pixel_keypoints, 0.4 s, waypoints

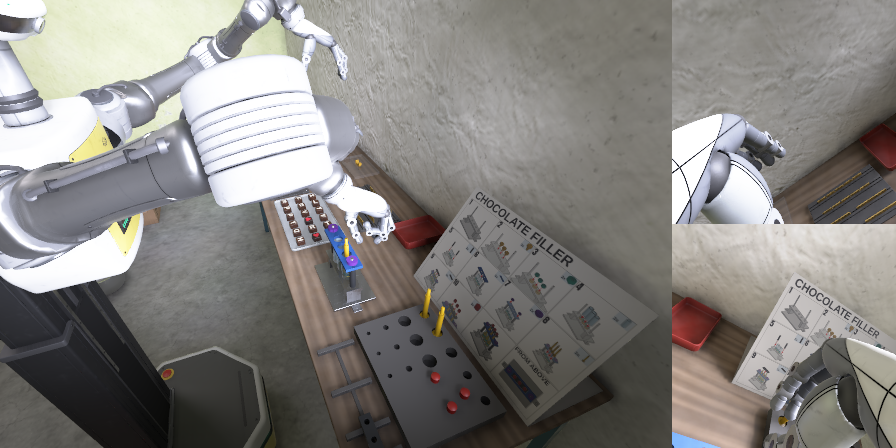R 72 29 747, 6 79 61, 99 -12 7, 22, tips 15 32 134, 26 70 136, 6 70 135, -11 43 71. L -38 -413 927, 4 80 60, -94 23 -25, 104, tips 9 10 133, 25 -112 135, 6 -113 135, -11 -113 131. Base. Camera 697, -4 -80 -60

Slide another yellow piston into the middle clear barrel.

R600524434583587443600588434t500500500m500500500r500500500 L483207499 B500500500
